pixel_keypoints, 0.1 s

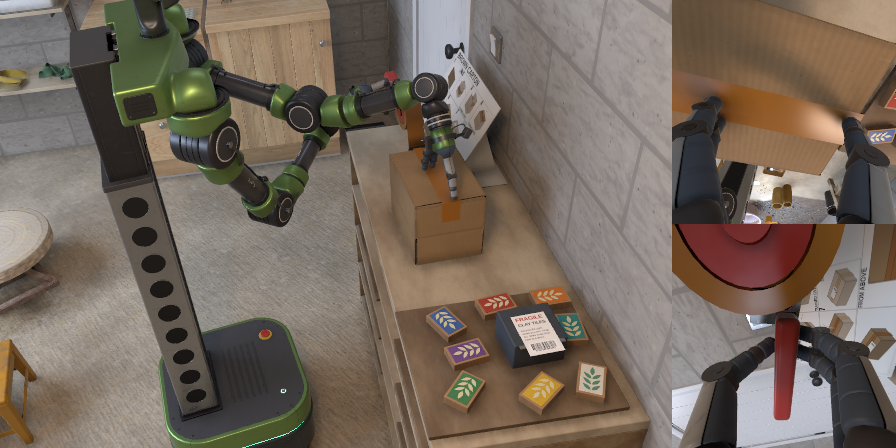R 186 -384 1987, 98 -13 12, 1 70 72, 16, tips 0 -16 144, 12 19 146, -12 16 146. L 269 -117 1722, 8 78 62, 32 57 -76, 126, tips 0 76 145, 12 -74 147, -12 -74 147. Base. Camera 1193, -8 -79 -61

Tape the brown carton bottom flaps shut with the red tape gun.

R522317505562305508561315502t500518492i500480492m500483493 L604374501616455502591412502t500500500i500501500m500501500 B500500500
